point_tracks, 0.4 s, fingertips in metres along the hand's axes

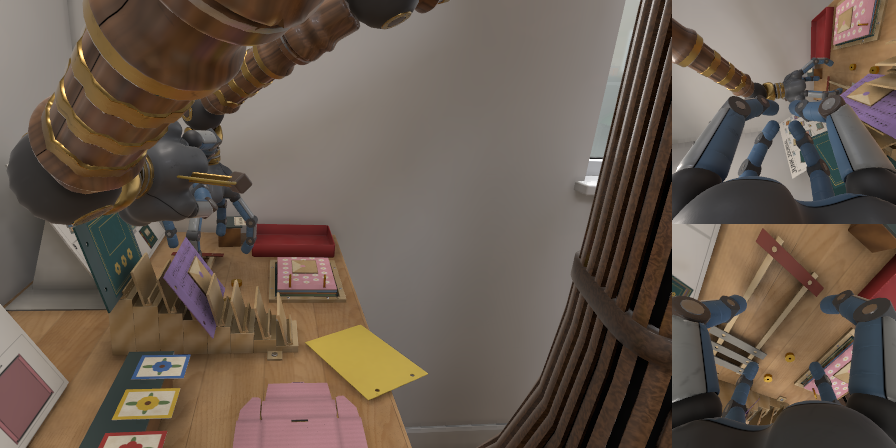R -271 42 996, -5 93 38, 100 7 -4, 137, tips 0 -79 179, 78 0 179, 0 77 179, -77 0 179. L -211 -78 658, 3 -13 99, 62 78 9, 27, tips 0 24 179, 23 0 179, 0 -23 179, -24 0 179. Base. Camera 434, 6 -95 -30
0: (206.1, 189.3, 0.950)
1: (173.3, 239.9, 0.999)
2: (245.1, 245.1, 0.993)
3 thumb: (0.000, -0.079, 0.179)
4 index: (0.078, 0.000, 0.179)
5 middle: (0.000, 0.077, 0.179)
6 ring: (-0.077, 0.000, 0.179)
10: (150.9, 170.1, 0.539)
11: (197.3, 181.5, 0.660)
12: (175.5, 155.2, 0.656)
13 thumb: (0.000, 0.024, 0.179)
14 index: (0.023, 0.000, 0.179)
15 middle: (0.000, -0.023, 0.179)
16 ring: (-0.024, 0.000, 0.179)
base: (0.000, 0.000, 0.000)

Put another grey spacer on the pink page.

0: (183.2, 194.3, 0.943)
1: (150.7, 246.2, 0.983)
2: (221.7, 248.5, 0.996)
3 thumb: (0.000, -0.077, 0.179)
4 index: (0.073, 0.000, 0.179)
5 middle: (0.000, 0.073, 0.179)
6 ring: (-0.073, 0.000, 0.179)
10: (150.8, 170.1, 0.539)
11: (197.2, 181.5, 0.660)
12: (175.6, 155.3, 0.656)
13 thumb: (0.000, 0.023, 0.179)
15 middle: (0.000, -0.023, 0.178)
16 ring: (-0.023, 0.000, 0.178)
